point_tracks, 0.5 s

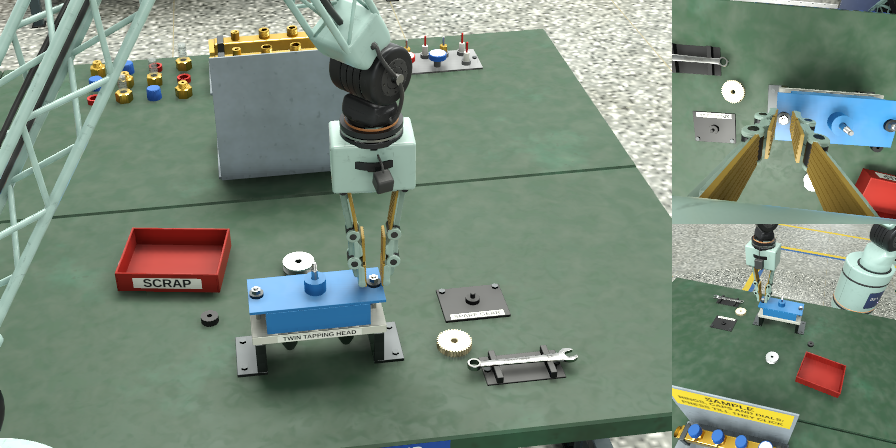R 57 68 1635, 3 83 56, -100 5 -2, 23. Base. Camera 1137, -3 -82 -57
0: (371.5, 201.8, 1.568)
1: (386.3, 266.5, 1.636)
2: (358.4, 268.0, 1.635)
base: (0.000, 0.000, 0.000)

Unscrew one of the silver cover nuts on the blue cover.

0: (371.4, 201.7, 1.568)
1: (379.4, 266.7, 1.636)
2: (365.3, 267.6, 1.635)
